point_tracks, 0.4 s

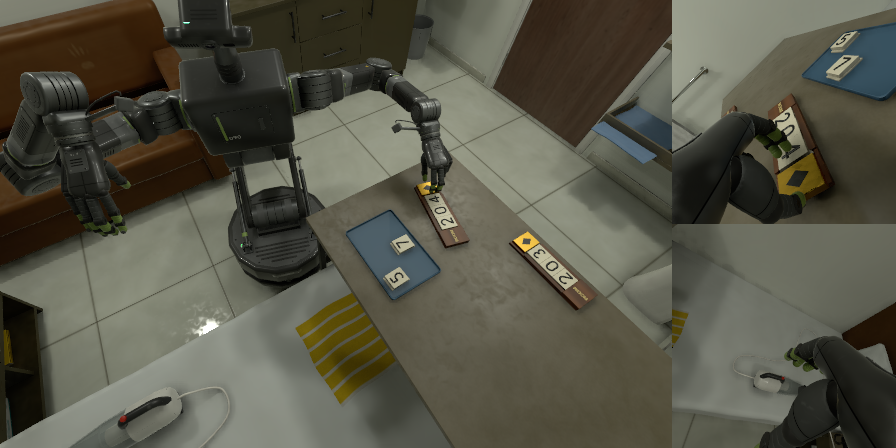R -444 -39 669, 1 53 85, 23 82 -52, 96, tips 15 -12 123, 21 106 124, 4 106 125, -13 107 122, -28 104 102. L 302 -132 1039, 8 74 67, -25 -64 73, 48, tips 15 -15 124, 24 -78 125, 7 -78 125, -10 -43 57, -22 -42 52. Base. Camera 849, -1 -54 -84
0: (82.4, 164.7, 0.567)
1: (124.3, 183.2, 0.699)
2: (117.7, 227.6, 0.638)
3: (0.015, -0.012, 0.123)
4: (0.021, 0.106, 0.124)
5: (0.004, 0.106, 0.125)
6: (-0.013, 0.107, 0.122)
7: (-0.028, 0.104, 0.102)
10: (433.2, 148.9, 0.958)
11: (423.8, 176.5, 1.064)
12: (433.6, 188.1, 1.014)
13: (0.015, -0.015, 0.124)
14: (0.024, -0.078, 0.125)
15: (0.007, -0.078, 0.125)
16: (-0.010, -0.043, 0.057)
17: (-0.022, -0.042, 0.052)
base: (0.000, 0.000, 0.000)

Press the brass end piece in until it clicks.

0: (82.4, 164.9, 0.567)
1: (124.3, 183.4, 0.699)
2: (117.8, 227.8, 0.638)
10: (436.0, 152.7, 0.948)
11: (426.2, 180.1, 1.054)
12: (436.1, 191.9, 1.004)
16: (-0.010, -0.041, 0.062)
17: (-0.022, -0.040, 0.055)
